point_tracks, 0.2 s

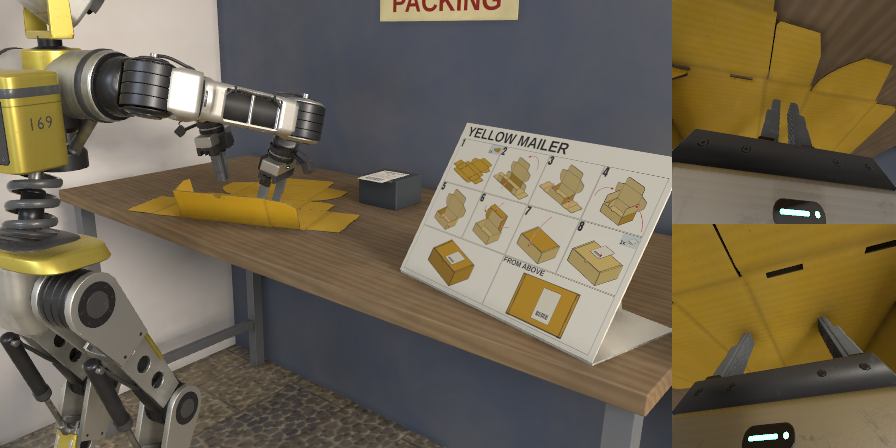R -169 -53 1639, -29 88 38, -33 28 -90, 90. L -295 -126 1717, 16 91 37, 34 -41 85, 12. Base. Camera 438, -1 -96 -29
0: (279.5, 157.6, 1.594)
1: (276.3, 196.5, 1.689)
2: (257.5, 207.3, 1.590)
10: (211.4, 130.6, 1.672)
11: (225.1, 172.8, 1.730)
12: (219.1, 177.0, 1.703)
base: (0.000, 0.000, 0.000)

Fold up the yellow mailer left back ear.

0: (278.6, 163.8, 1.596)
1: (275.3, 202.4, 1.691)
2: (256.8, 213.6, 1.591)
10: (199.2, 127.5, 1.692)
11: (210.3, 170.5, 1.747)
12: (204.0, 174.0, 1.719)
